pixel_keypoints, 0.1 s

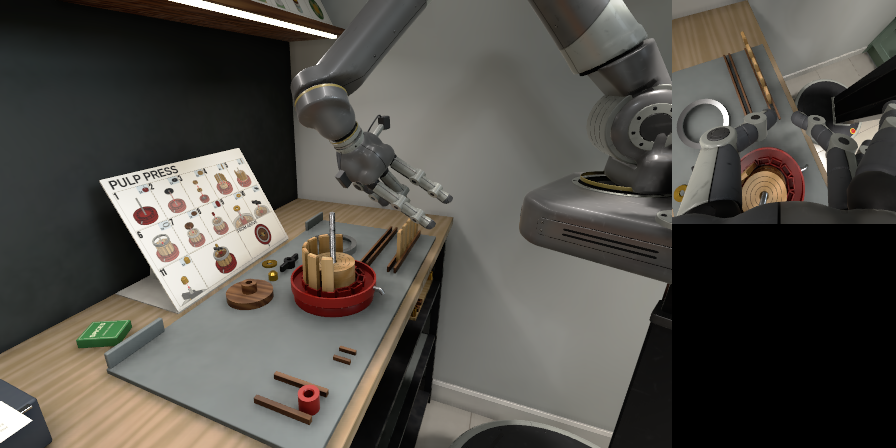R 116 -50 785, 51 57 65, 64 25 -73, 19, tips 0 -22 175, 30 124 157, 0 20 178, -30 123 159. Base. Camera 429, -2 -94 -35

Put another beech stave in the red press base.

R544419552551467560569471566t500500500i500499501m500500500r500503497 B500500500
